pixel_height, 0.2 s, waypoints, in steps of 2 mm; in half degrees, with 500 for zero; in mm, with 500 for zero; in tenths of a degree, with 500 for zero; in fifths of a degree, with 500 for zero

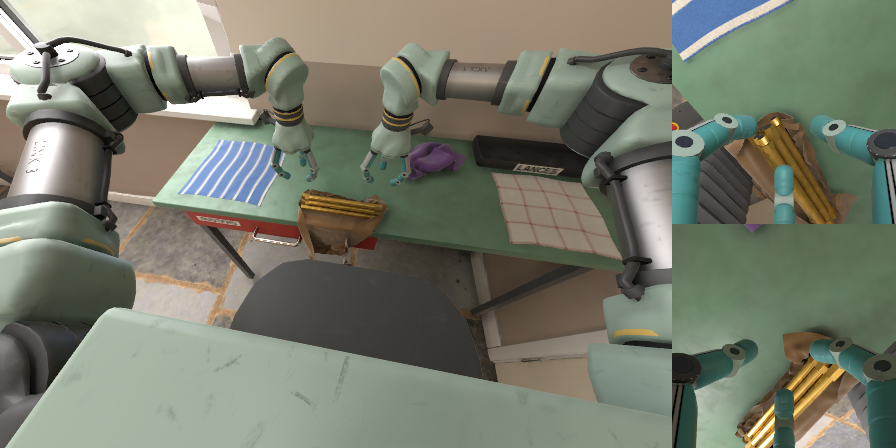R 123 419 437, 0 100 3, -15 3 -99, 50, tips 0 -33 147, 29 17 147, -28 17 147. L -96 414 446, 0 100 3, 17 -3 99, 50, tips 0 33 147, 29 -17 146, -29 -16 146. Base. Head 10 56. Camera 1243, 0 83 56, 100 0 0

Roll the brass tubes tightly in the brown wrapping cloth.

R382174412t500500500i500500500m500500500 L301167412501500500499t500500500i500500500m500500500 B500500500
